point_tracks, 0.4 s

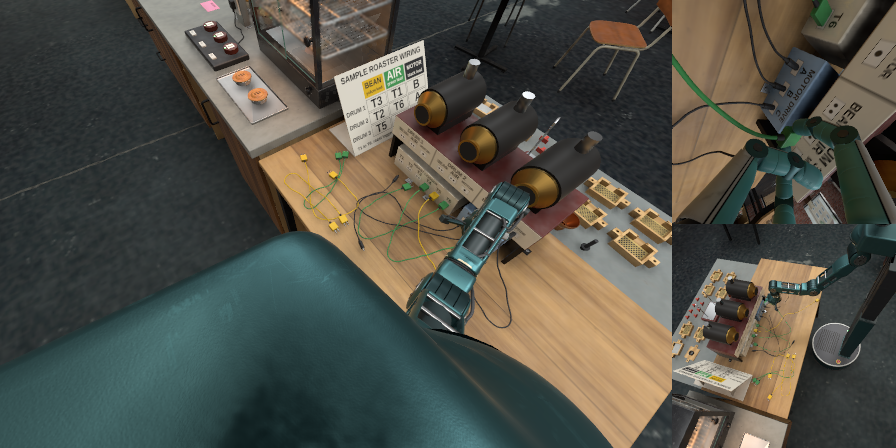R 423 22 795, 51 9 86, 64 -70 -31, 31, tips 0 29 106, 18 10 151, -18 10 151. Base. Head 61 60. Camera 852, 0 -50 -87
0: (480.7, 227.7, 0.692)
1: (476.1, 236.7, 0.803)
2: (490.5, 224.5, 0.787)
3: (0.000, 0.029, 0.106)
4: (0.018, 0.010, 0.151)
5: (-0.018, 0.010, 0.151)
base: (0.000, 0.000, 0.000)
head: (1.059, 1.052)

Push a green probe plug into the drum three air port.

0: (483.8, 226.4, 0.695)
1: (480.7, 233.1, 0.804)
2: (490.9, 224.4, 0.792)
4: (0.002, 0.001, 0.142)
5: (-0.002, 0.002, 0.142)
